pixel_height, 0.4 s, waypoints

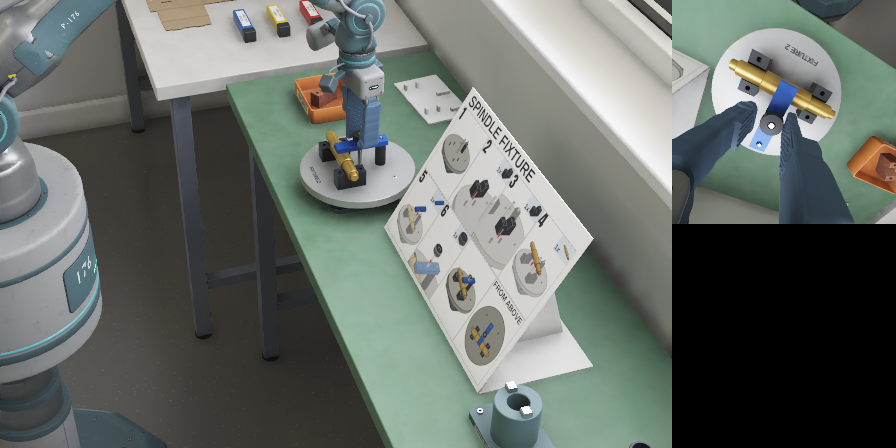R 34 1120 1704, 0 100 0, -47 0 88, 33. Base. Camera 1235, 0 62 79, 100 0 0

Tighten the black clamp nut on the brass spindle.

R351134115500390501500 B500500500
